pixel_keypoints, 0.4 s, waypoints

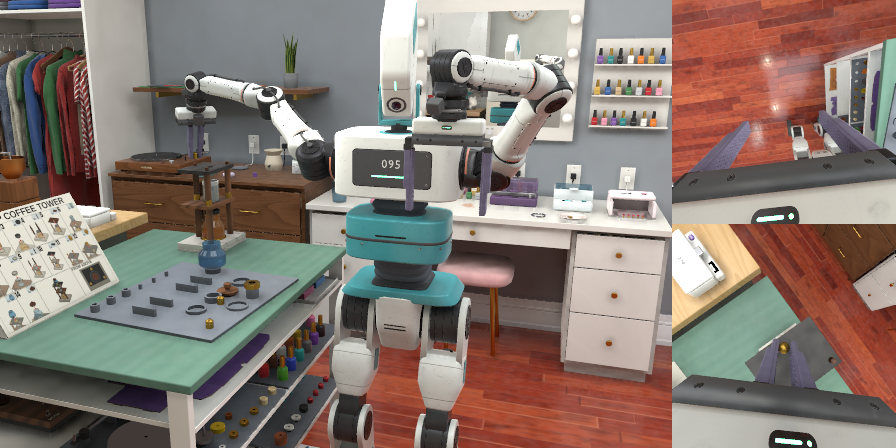R -488 -242 2223, -13 86 50, 89 -12 43, 19. L 209 -34 1226, 0 97 25, -95 -8 31, 128. Base. Camera 654, 0 -97 -25

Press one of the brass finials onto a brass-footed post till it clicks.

R360351501356399503362399499 L610378500 B499500500
